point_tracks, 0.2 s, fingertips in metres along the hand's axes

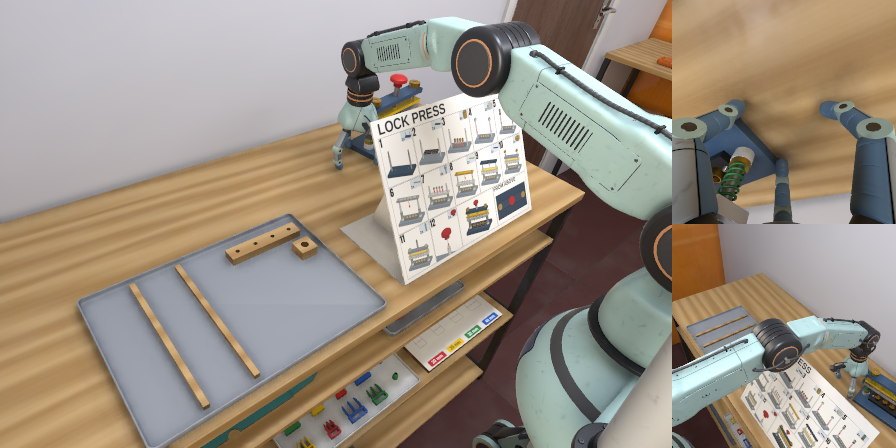R 46 -171 1139, -5 74 67, -97 -19 14, 96, tips 0 -57 147, 46 27 147, -52 26 147. Base. Camera 612, 9 -76 -64
0: (357.4, 111.6, 1.058)
1: (376.1, 158.8, 1.131)
2: (330.9, 150.9, 1.147)
3 thumb: (0.000, -0.057, 0.147)
4 index: (0.046, 0.027, 0.147)
5 middle: (-0.052, 0.026, 0.147)
base: (0.000, 0.000, 0.000)

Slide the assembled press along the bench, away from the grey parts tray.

0: (354.9, 109.9, 1.049)
1: (374.9, 158.2, 1.120)
2: (327.2, 149.3, 1.138)
3 thumb: (0.000, -0.054, 0.147)
4 index: (0.046, 0.027, 0.146)
5 middle: (-0.067, 0.019, 0.144)
